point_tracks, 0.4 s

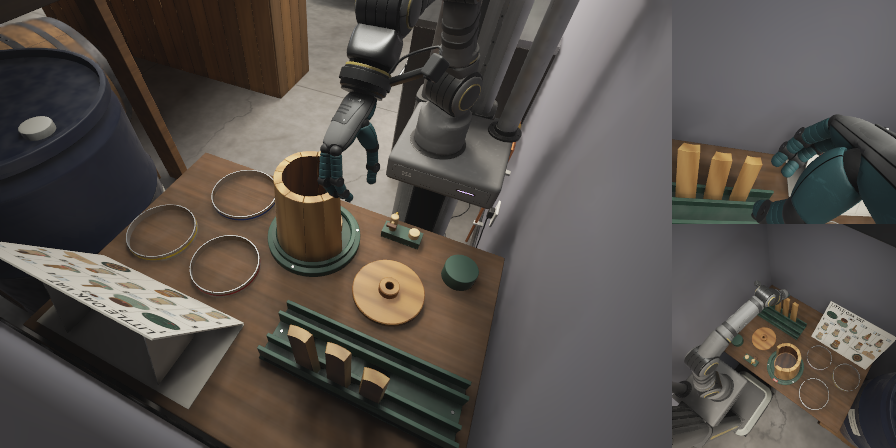R 29 -53 488, 24 78 58, -79 50 -35, 32, tips 13 17 104, 20 61 105, 5 61 105. Base. Camera 1557, 2 -63 -78
0: (335.5, 96.5, 0.419)
1: (371.5, 175.0, 0.497)
2: (341.7, 192.9, 0.479)
3: (0.013, 0.017, 0.104)
4: (0.020, 0.061, 0.105)
5: (0.005, 0.061, 0.105)
base: (0.000, 0.000, 0.000)

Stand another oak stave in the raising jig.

0: (368.6, 197.9, 0.429)
1: (383.2, 245.1, 0.530)
2: (364.1, 270.8, 0.505)
5: (0.006, 0.061, 0.105)
